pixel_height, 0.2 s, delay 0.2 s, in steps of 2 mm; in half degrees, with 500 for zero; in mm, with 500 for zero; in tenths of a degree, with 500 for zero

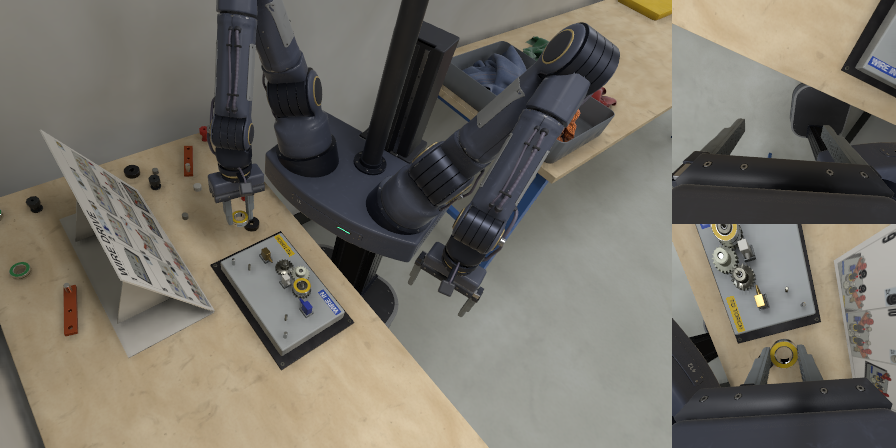R -103 824 678, 7 99 -14, -89 0 -46, 37. L 333 796 492, 0 100 0, -83 0 56, 110. Base. Camera 1791, 11 77 63, 99 -15 0

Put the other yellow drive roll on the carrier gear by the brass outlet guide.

R267233487500488499490 L437294497500500500500 B500500500
